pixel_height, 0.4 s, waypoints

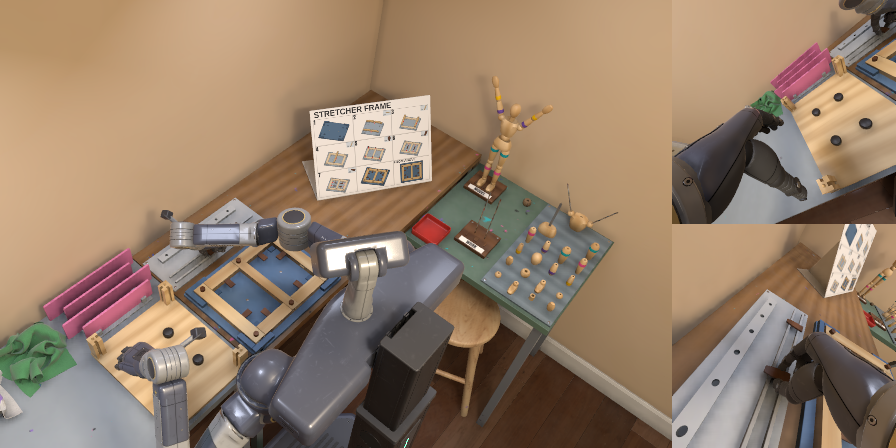R -249 1557 1210, -10 99 9, 67 0 75, 4, tips 15 33 124, 17 59 125, 6 44 68, -10 40 60, -21 40 55. L -305 1368 698, 0 100 0, 76 0 -64, 96, tips 15 12 123, 21 -106 124, 4 -106 125, -13 -107 122, -28 -104 102. Base. Camera 1571, 7 76 65, 100 -9 0

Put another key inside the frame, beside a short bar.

R209247041497473496496t502515495i502486495m500500495r500501497l500501497 L149372202 B500500500
